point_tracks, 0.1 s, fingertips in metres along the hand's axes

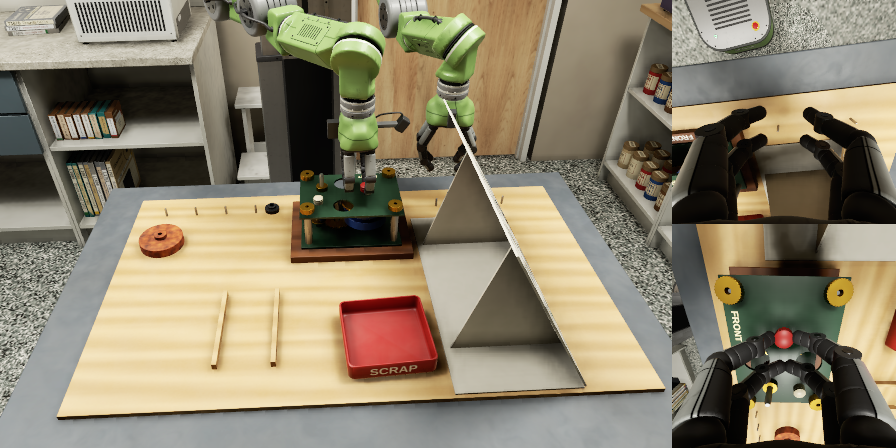R 40 -75 1032, 2 79 61, 8 61 -79, 16, tips 18 -16 146, 18 17 146, -18 7 143, -18 -5 143. L 225 -131 1147, 2 79 62, 100 5 -9, 40, tips 19 28 146, 18 -28 147, -18 -28 146, -18 28 147. Base. Camera 698, -2 -79 -61
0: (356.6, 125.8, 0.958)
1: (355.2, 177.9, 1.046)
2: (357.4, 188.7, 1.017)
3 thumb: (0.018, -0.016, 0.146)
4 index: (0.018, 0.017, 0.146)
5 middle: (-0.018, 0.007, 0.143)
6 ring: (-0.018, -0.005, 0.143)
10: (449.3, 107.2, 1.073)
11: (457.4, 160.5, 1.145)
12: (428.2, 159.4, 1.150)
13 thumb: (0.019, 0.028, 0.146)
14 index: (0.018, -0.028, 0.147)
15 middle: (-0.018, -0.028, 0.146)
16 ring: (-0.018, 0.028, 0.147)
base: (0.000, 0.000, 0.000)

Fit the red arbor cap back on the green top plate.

0: (356.7, 127.0, 0.960)
1: (355.8, 181.2, 1.042)
2: (357.1, 187.5, 1.025)
3 thumb: (0.018, -0.006, 0.142)
4 index: (0.018, 0.001, 0.141)
5 middle: (-0.018, 0.002, 0.141)
6 ring: (-0.018, -0.001, 0.141)
10: (449.2, 107.2, 1.073)
11: (457.4, 160.5, 1.145)
12: (428.2, 159.4, 1.150)
14 index: (0.018, -0.028, 0.146)
15 middle: (-0.018, -0.027, 0.146)
